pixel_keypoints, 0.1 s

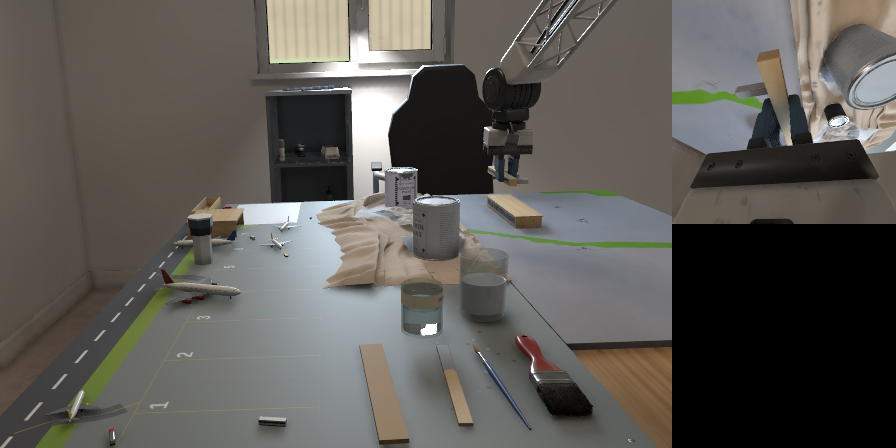R 377 -109 1358, 3 95 31, -100 2 2, 16. Camera 414, -3 -97 -23

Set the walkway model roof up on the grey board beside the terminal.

R682342529683421529674421529
